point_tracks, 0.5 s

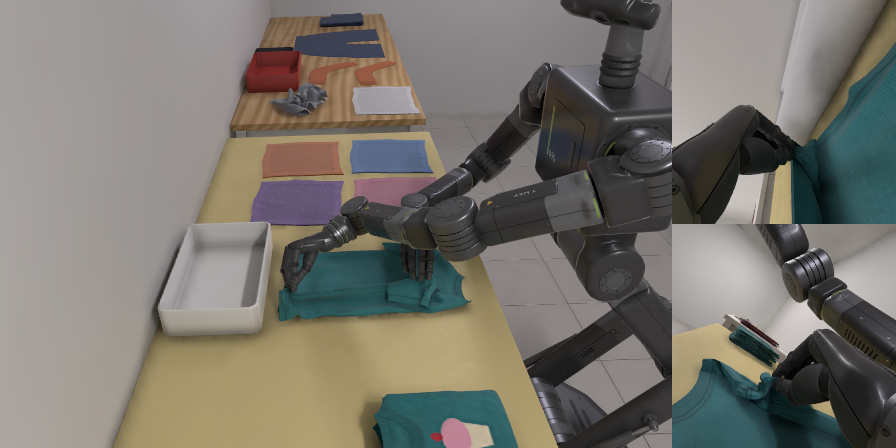R 201 115 1244, -4 94 -34, -6 -34 -94, 0, tips 15 40 124, 22 50 125, 4 49 125, -13 47 122, -28 49 109. L -96 138 1229, -25 95 -20, 94 28 20, 0, tips 15 -47 124, 23 -55 127, 4 -45 124, -13 -47 122, -28 -49 109. Base. Camera 823, -3 -85 -53
0: (423.9, 223.7, 1.284)
1: (424.4, 275.3, 1.253)
2: (425.2, 273.1, 1.235)
3: (0.015, 0.040, 0.124)
4: (0.022, 0.050, 0.125)
5: (0.004, 0.049, 0.125)
6: (-0.013, 0.047, 0.122)
7: (-0.028, 0.049, 0.109)
10: (305.4, 233.7, 1.253)
11: (295.8, 286.6, 1.231)
12: (287.2, 284.2, 1.227)
13: (0.015, -0.047, 0.124)
14: (0.023, -0.055, 0.127)
15: (0.004, -0.045, 0.124)
16: (-0.013, -0.047, 0.122)
17: (-0.028, -0.049, 0.109)
base: (0.000, 0.000, 0.000)

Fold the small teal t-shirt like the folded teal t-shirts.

0: (422.6, 222.1, 1.301)
1: (423.0, 272.9, 1.270)
2: (423.8, 270.7, 1.251)
3: (0.020, 0.076, 0.104)
4: (0.019, 0.029, 0.115)
5: (0.005, 0.038, 0.119)
10: (305.9, 232.3, 1.273)
11: (296.4, 284.3, 1.251)
12: (287.9, 281.9, 1.247)
13: (0.021, -0.083, 0.103)
14: (0.019, -0.030, 0.115)
15: (0.005, -0.037, 0.119)
16: (-0.013, -0.048, 0.122)
